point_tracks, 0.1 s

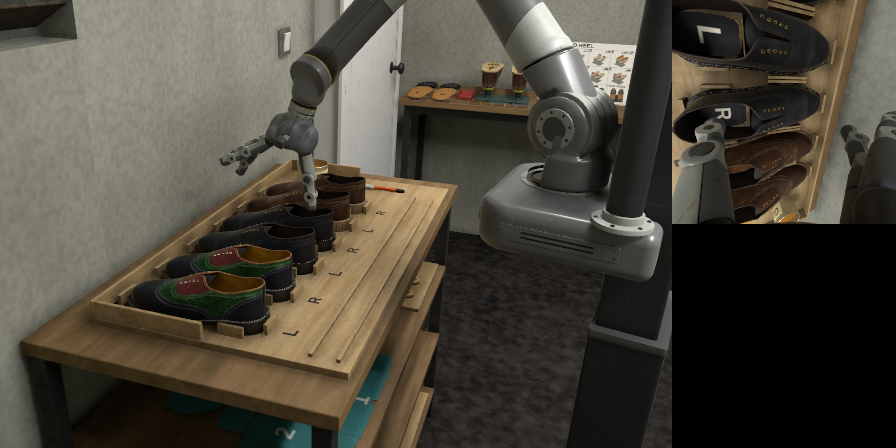R -137 -91 1474, -34 82 46, -89 -44 14, 152, tips 0 -93 176, 30 123 158, 0 90 178, -30 125 157. Base. Camera 641, 2 -92 -39
0: (291.3, 136.9, 1.419)
1: (308.4, 199.6, 1.461)
2: (242.7, 167.1, 1.486)
3: (0.000, -0.093, 0.176)
4: (0.030, 0.123, 0.158)
5: (0.000, 0.090, 0.178)
6: (-0.030, 0.125, 0.157)
base: (0.000, 0.000, 0.000)

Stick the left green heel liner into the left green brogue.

0: (292.4, 147.8, 1.433)
1: (309.2, 209.5, 1.476)
2: (244.3, 177.1, 1.501)
4: (0.030, 0.124, 0.157)
6: (-0.030, 0.124, 0.157)
